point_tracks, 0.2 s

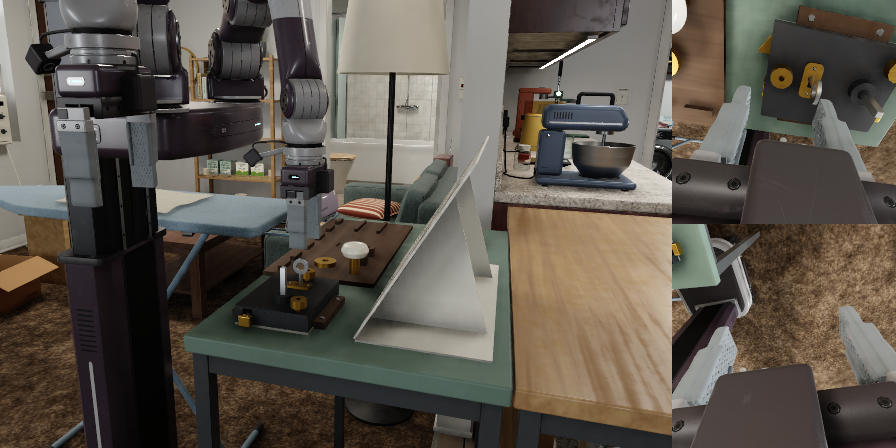R -235 -42 572, 0 97 26, -20 25 -95, 94. L -52 21 895, -1 97 24, -29 23 -93, 58. Base. Camera 352, 1 -97 -25
0: (104.9, 67.8, 0.541)
1: (145.4, 175.0, 0.626)
2: (82.4, 194.5, 0.518)
10: (303.9, 164.2, 0.866)
11: (296.0, 241.2, 0.859)
12: (312.1, 229.6, 0.931)
base: (0.000, 0.000, 0.000)

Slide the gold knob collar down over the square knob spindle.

0: (105.2, 67.7, 0.541)
1: (145.6, 175.0, 0.626)
2: (82.6, 194.4, 0.518)
10: (312.5, 160.8, 0.919)
11: (305.0, 233.3, 0.913)
12: (319.6, 222.7, 0.985)
